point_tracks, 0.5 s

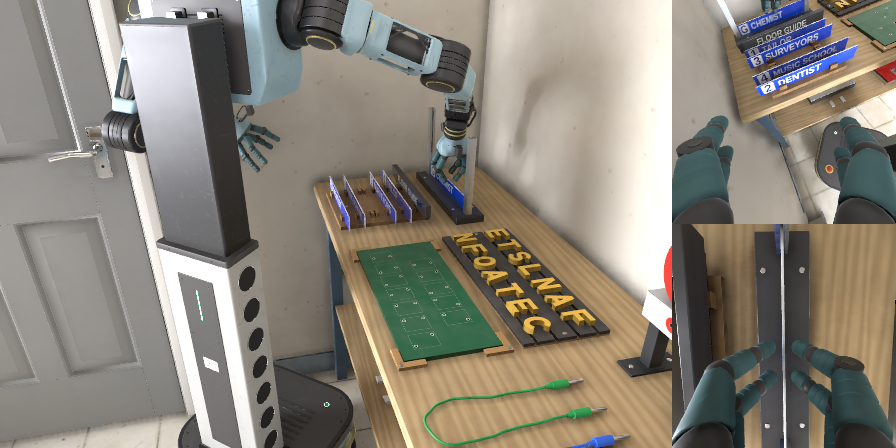R 327 -145 1570, 1 75 67, 98 -12 13, 16, tips 19 -16 131, 19 16 131, -19 16 131, -19 -16 131. L -203 -207 1573, 76 59 28, -18 60 -78, 112, tips 19 66 131, 19 -66 131, -19 -66 131, -19 66 131. Base. Camera 675, -5 -89 -45
0: (452.9, 138.1, 1.490)
1: (441.3, 173.8, 1.568)
2: (453.1, 172.4, 1.573)
3: (0.019, -0.016, 0.131)
4: (0.019, 0.016, 0.131)
5: (-0.019, 0.016, 0.131)
6: (-0.019, -0.016, 0.131)
10: (232.1, 125.4, 1.540)
11: (258.7, 163.5, 1.522)
12: (271.5, 141.1, 1.625)
13: (0.019, 0.066, 0.131)
14: (0.019, -0.066, 0.131)
15: (-0.019, -0.066, 0.131)
16: (-0.019, 0.066, 0.131)
base: (0.000, 0.000, 0.000)

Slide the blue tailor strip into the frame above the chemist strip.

0: (430.5, 120.7, 1.481)
1: (422.2, 161.5, 1.540)
2: (434.3, 160.2, 1.545)
3: (0.019, -0.017, 0.131)
10: (232.0, 125.4, 1.539)
11: (258.7, 163.5, 1.521)
12: (271.5, 141.0, 1.624)
